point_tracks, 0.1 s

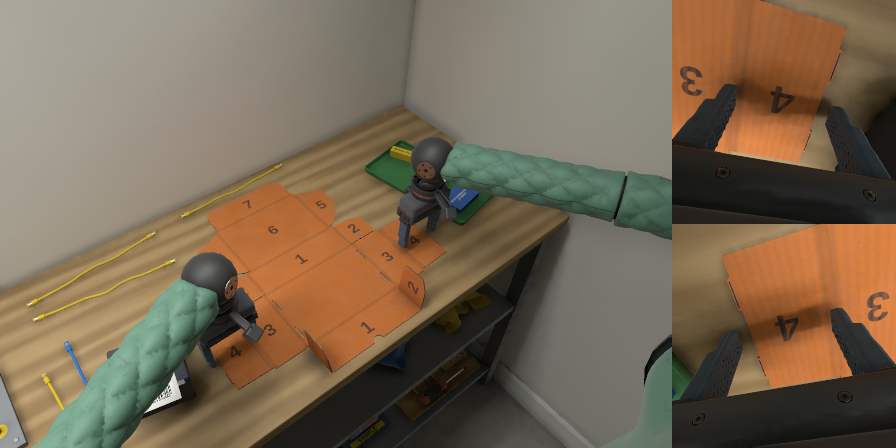R 183 22 1226, -4 72 70, -78 41 -47, 78. L -194 230 1020, 3 68 73, -79 47 -40, 78. Base. Camera 920, 1 -70 -72
0: (424.9, 192.2, 1.143)
1: (431.7, 223.8, 1.249)
2: (400.5, 241.8, 1.203)
10: (219.0, 310.0, 0.932)
11: (207.8, 361.1, 1.000)
12: (253.5, 331.8, 1.039)
base: (0.000, 0.000, 0.000)

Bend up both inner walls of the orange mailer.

0: (425.4, 193.4, 1.143)
1: (432.1, 224.8, 1.250)
2: (400.9, 242.9, 1.204)
10: (219.7, 311.4, 0.933)
11: (208.4, 362.3, 1.001)
12: (254.1, 332.9, 1.040)
